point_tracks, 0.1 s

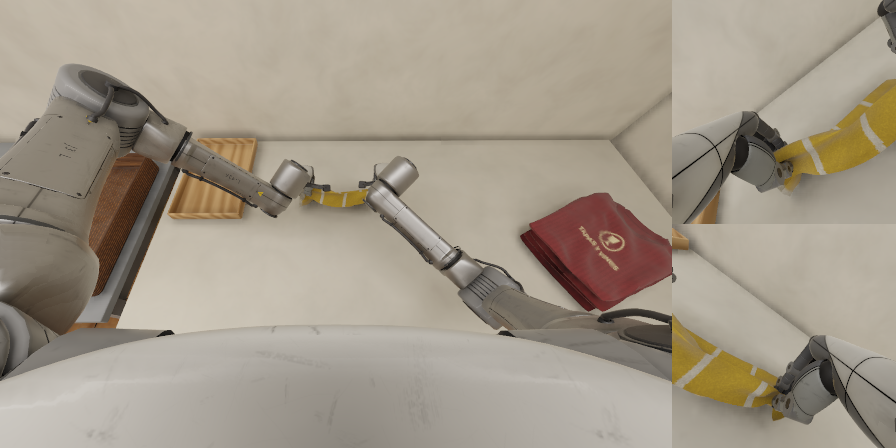R 140 -114 822, 0 49 87, 2 -87 49, 0, tips 16 36 134, 23 49 134, 6 52 135, -11 51 131. L -92 -106 819, 0 49 87, -2 87 -49, 1, tips 19 -49 131, 24 -66 134, 7 -66 134, -11 -63 132. Base. Head 0 60. Camera 740, 0 -49 -87
0: (382.0, 165.1, 0.717)
1: (376.2, 192.0, 0.817)
2: (375.8, 187.2, 0.827)
3: (0.016, 0.036, 0.134)
4: (0.023, 0.049, 0.134)
5: (0.006, 0.052, 0.135)
6: (-0.011, 0.051, 0.131)
10: (304.2, 167.5, 0.715)
11: (307.9, 194.3, 0.814)
12: (308.4, 189.3, 0.824)
13: (0.019, -0.049, 0.131)
14: (0.024, -0.066, 0.134)
15: (0.007, -0.066, 0.134)
16: (-0.011, -0.063, 0.132)
base: (0.000, 0.000, 0.000)
head: (0.001, 1.052)

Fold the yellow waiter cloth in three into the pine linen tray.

0: (384.1, 156.5, 0.697)
1: (378.2, 185.2, 0.797)
2: (377.6, 180.5, 0.807)
3: (0.018, 0.056, 0.127)
4: (0.021, 0.039, 0.130)
5: (0.006, 0.046, 0.132)
10: (304.4, 160.5, 0.691)
11: (308.1, 189.0, 0.790)
12: (308.4, 184.1, 0.800)
13: (0.019, -0.059, 0.127)
14: (0.023, -0.056, 0.131)
15: (0.007, -0.063, 0.132)
head: (0.000, 1.052)
